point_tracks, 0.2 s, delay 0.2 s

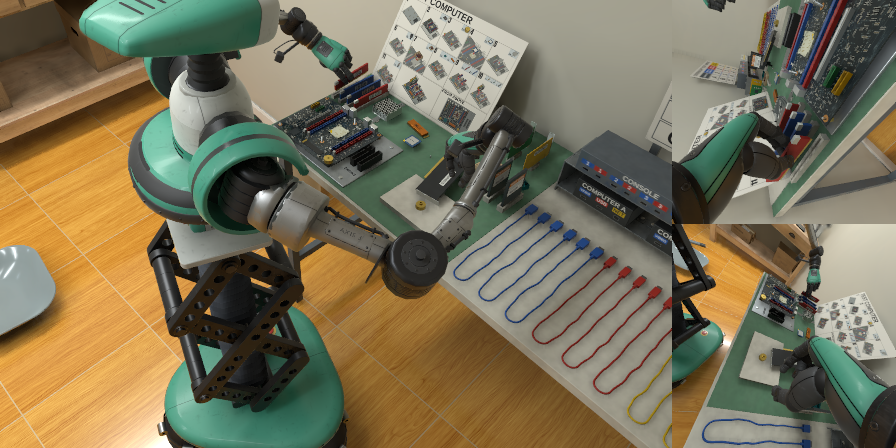R 259 -100 1314, 2 70 71, -44 -63 64, 12, tips 15 28 124, 15 66 125, 6 44 74, -10 40 66, -22 39 60. L 28 -435 1826, 50 35 79, -59 -54 60, 1, tips 16 -39 124, 24 -55 126, 7 -55 126, -10 -43 56, -22 -41 51. Base. Camera 1964, -1 -67 -74
0: (463.7, 130.6, 1.229)
1: (460.6, 180.4, 1.304)
2: (452.2, 171.7, 1.324)
3: (0.015, 0.028, 0.124)
4: (0.015, 0.066, 0.125)
5: (0.006, 0.044, 0.074)
6: (-0.010, 0.040, 0.066)
7: (-0.022, 0.039, 0.060)
10: (323.6, 53.4, 1.731)
11: (342.2, 75.0, 1.833)
12: (346.4, 77.7, 1.820)
13: (0.016, -0.039, 0.124)
14: (0.024, -0.055, 0.126)
15: (0.007, -0.055, 0.126)
16: (-0.010, -0.043, 0.056)
17: (-0.022, -0.041, 0.051)
base: (0.000, 0.000, 0.000)

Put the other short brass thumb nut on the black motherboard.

0: (463.7, 130.5, 1.229)
1: (460.6, 180.4, 1.304)
2: (452.2, 171.6, 1.325)
6: (-0.010, 0.041, 0.066)
7: (-0.021, 0.039, 0.060)
10: (320.4, 54.2, 1.743)
11: (341.2, 76.2, 1.840)
12: (345.2, 78.4, 1.827)
13: (0.018, -0.056, 0.117)
14: (0.022, -0.046, 0.123)
15: (0.006, -0.047, 0.122)
16: (-0.010, -0.042, 0.056)
17: (-0.021, -0.041, 0.052)
